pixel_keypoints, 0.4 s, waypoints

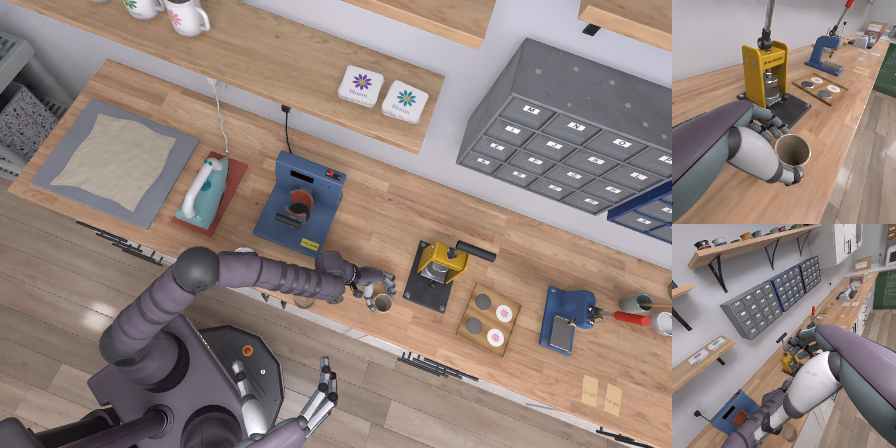R -85 222 602, -5 -59 81, 100 2 8, 114, tips 15 -24 137, 21 109 141, 4 109 141, -13 110 136, -28 111 118. L 135 245 1222, 26 78 57, -81 49 -31, 57, tips 18 -18 143, 24 -86 144, 4 -94 141, -12 -94 136, -27 -97 121. Camera 1302, 9 -33 -94

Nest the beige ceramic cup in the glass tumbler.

R439834499401713499488712499 L517561457518612459533596457t503483497i498518498m500500500r500500500l500500500
